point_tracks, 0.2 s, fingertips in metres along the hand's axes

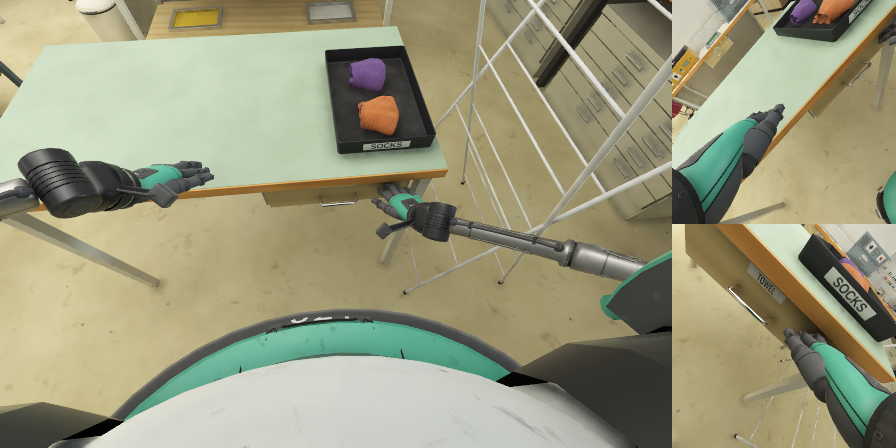R 154 -1 749, 0 46 89, -25 -86 45, 28, tips 56 104 74, 27 143 97, 5 150 100, -18 145 97, -40 123 85. L -293 -24 545, -2 55 84, -14 83 -55, 28, tips 56 -104 74, 26 -140 101, 4 -153 102, -18 -145 98, -40 -123 85. Base. Head -6 60. Camera 1365, 0 -46 -89
0: (402.4, 198.5, 0.643)
1: (395.7, 230.4, 0.738)
2: (389.6, 215.0, 0.760)
3 thumb: (0.056, 0.104, 0.074)
4 index: (0.027, 0.143, 0.097)
5 middle: (0.005, 0.150, 0.100)
6 ring: (-0.018, 0.145, 0.097)
7 little: (-0.040, 0.123, 0.085)
10: (151.9, 166.2, 0.445)
11: (179.1, 220.6, 0.532)
12: (189.8, 200.8, 0.558)
13 thumb: (0.056, -0.104, 0.074)
14 index: (0.026, -0.140, 0.101)
15 middle: (0.004, -0.153, 0.102)
16 ring: (-0.018, -0.145, 0.098)
17 little: (-0.040, -0.123, 0.085)
base: (0.000, 0.000, 0.000)
head: (-0.099, 1.051)

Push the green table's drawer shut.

0: (401.7, 195.0, 0.645)
1: (395.5, 228.3, 0.740)
2: (388.7, 211.2, 0.763)
3 thumb: (0.055, 0.103, 0.075)
5 middle: (0.005, 0.161, 0.088)
10: (152.2, 165.8, 0.446)
11: (179.3, 220.2, 0.533)
12: (190.0, 200.4, 0.559)
14 index: (0.026, -0.143, 0.098)
16 ring: (-0.018, -0.145, 0.097)
head: (-0.098, 1.049)
